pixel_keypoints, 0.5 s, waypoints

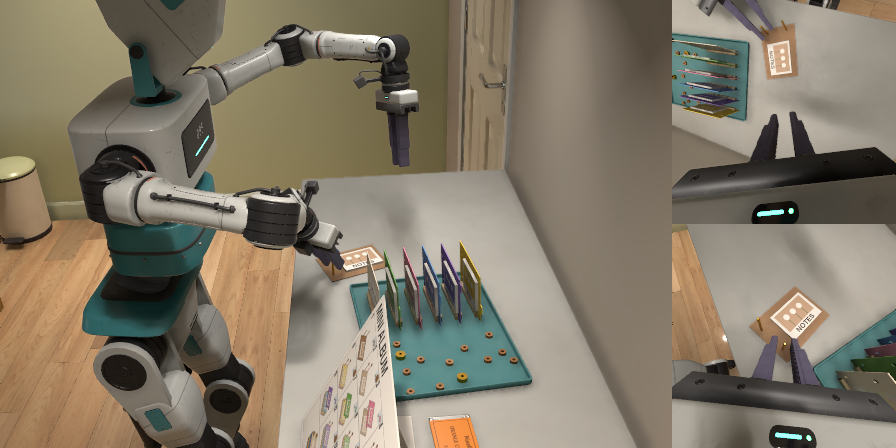R -7 86 1701, 35 47 81, 85 21 -49, 24. L 153 -150 1743, 10 96 28, -39 -22 89, 22. Base. Camera 1761, -6 -87 -49

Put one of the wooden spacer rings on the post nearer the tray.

R475490477486525478502533477 L560329500 B500500500
